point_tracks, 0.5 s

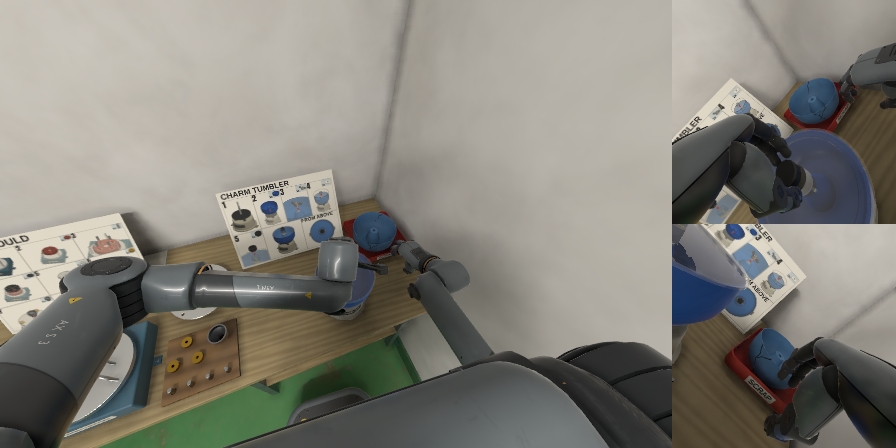R 221 124 761, 1 39 92, -40 -84 36, 46, tips 17 15 123, 26 78 124, 6 78 124, -13 40 67. L 27 117 631, 1 67 74, -4 74 -67, 38, tips 17 -20 123, 26 -75 125, 6 -74 124, -13 -40 66. Base. Head -14 49. Camera 771, 0 -66 -75
0: (410.9, 249.6, 0.651)
1: (405.1, 268.6, 0.749)
2: (395.3, 251.0, 0.773)
3: (0.017, 0.015, 0.123)
4: (0.026, 0.078, 0.124)
5: (0.006, 0.078, 0.124)
6: (-0.013, 0.040, 0.067)
10: (345.6, 238.1, 0.542)
11: (344.3, 273.7, 0.612)
12: (344.5, 255.9, 0.651)
13: (0.017, -0.020, 0.123)
14: (0.026, -0.075, 0.125)
15: (0.006, -0.074, 0.124)
16: (-0.013, -0.040, 0.066)
base: (0.000, 0.000, 0.000)
head: (-0.251, 0.848)

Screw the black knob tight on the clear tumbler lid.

0: (410.9, 249.5, 0.652)
1: (405.1, 268.5, 0.750)
2: (395.3, 250.9, 0.774)
4: (0.027, 0.078, 0.124)
5: (0.006, 0.077, 0.124)
6: (-0.013, 0.040, 0.066)
10: (347.0, 238.4, 0.542)
11: (347.4, 269.5, 0.621)
12: (342.8, 259.8, 0.642)
13: (0.018, -0.030, 0.122)
14: (0.025, -0.067, 0.123)
15: (0.006, -0.069, 0.123)
16: (-0.013, -0.040, 0.063)
